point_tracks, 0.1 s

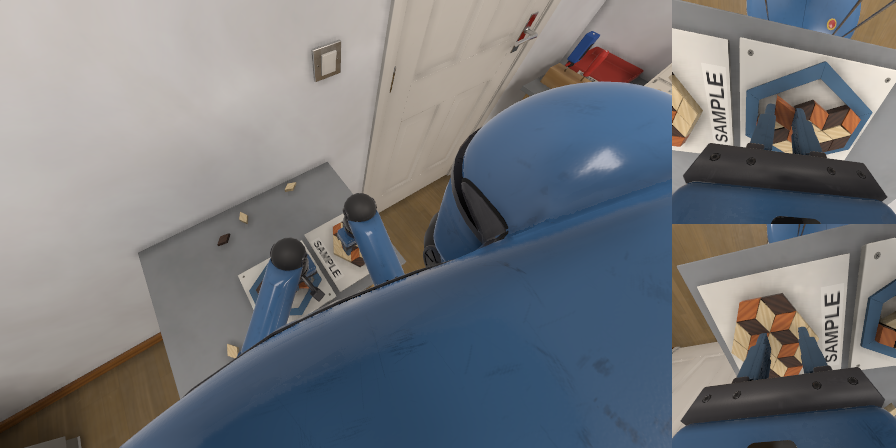R 56 69 802, 0 47 88, -85 47 -25, 40. L -102 170 757, 0 46 89, -85 47 -24, 26. Base. Camera 809, 0 -46 -89
0: (355.6, 228.0, 0.696)
1: (360.9, 240.6, 0.810)
2: (344.8, 250.2, 0.795)
10: (294.5, 268.4, 0.651)
11: (293.1, 285.2, 0.752)
12: (307.1, 276.9, 0.763)
base: (0.000, 0.000, 0.000)

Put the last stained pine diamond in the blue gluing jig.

0: (355.5, 228.1, 0.696)
1: (360.9, 240.7, 0.810)
2: (344.8, 250.3, 0.795)
10: (294.7, 268.8, 0.654)
11: (293.9, 285.1, 0.755)
12: (306.6, 277.5, 0.766)
